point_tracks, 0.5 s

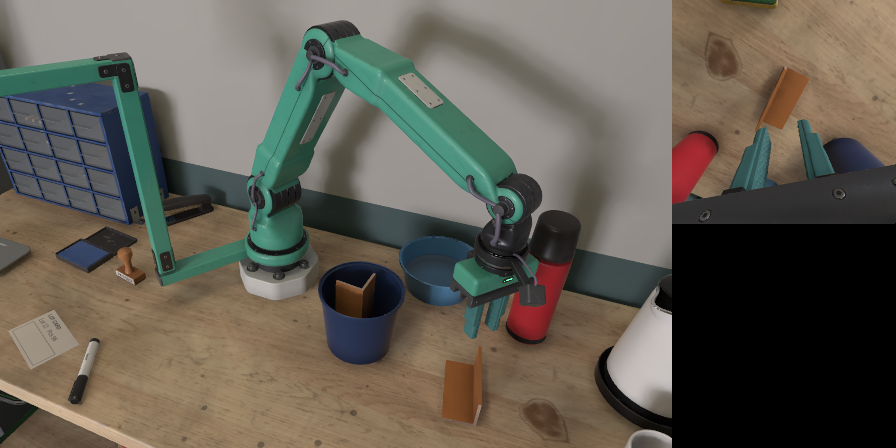R 219 151 740, -2 83 56, -90 23 -37, 29. Camera 712, 1 -83 -55
0: (496.9, 260.6, 0.674)
1: (493.8, 318.8, 0.749)
2: (467.7, 328.7, 0.731)

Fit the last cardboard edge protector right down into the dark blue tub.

0: (502.3, 294.0, 0.669)
1: (503.4, 354.4, 0.737)
2: (468.7, 354.8, 0.735)
